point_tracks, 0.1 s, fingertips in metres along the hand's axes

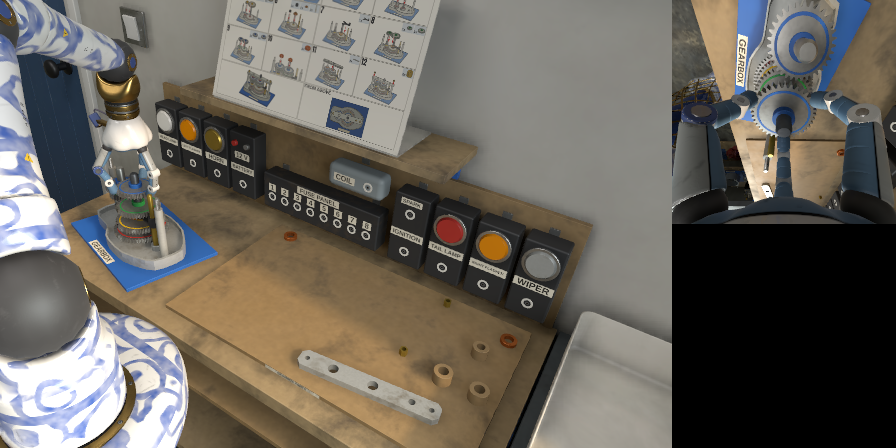R -410 -82 1062, -6 83 55, 88 -21 43, 66, tips 0 -41 146, 35 21 146, -36 20 146. Base. Camera 685, 7 -83 -55
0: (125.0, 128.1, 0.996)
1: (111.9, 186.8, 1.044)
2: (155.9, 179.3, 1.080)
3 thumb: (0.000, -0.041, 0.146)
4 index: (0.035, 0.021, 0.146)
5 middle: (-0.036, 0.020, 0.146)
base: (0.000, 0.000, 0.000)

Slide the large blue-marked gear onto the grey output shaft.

0: (125.9, 135.9, 1.004)
1: (116.7, 193.0, 1.055)
2: (152.8, 186.6, 1.085)
3 thumb: (0.000, -0.026, 0.143)
4 index: (0.017, 0.011, 0.141)
5 middle: (-0.018, 0.009, 0.141)
